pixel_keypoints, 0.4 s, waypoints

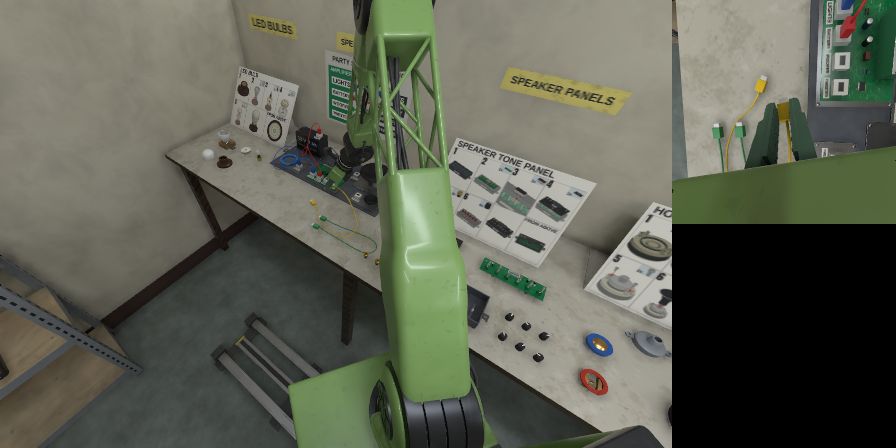R -34 -148 1097, -44 44 78, 40 -68 61, 15. Base. Camera 785, 0 -68 -74

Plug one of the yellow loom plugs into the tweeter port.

R504404487497444486497438479 B500500500
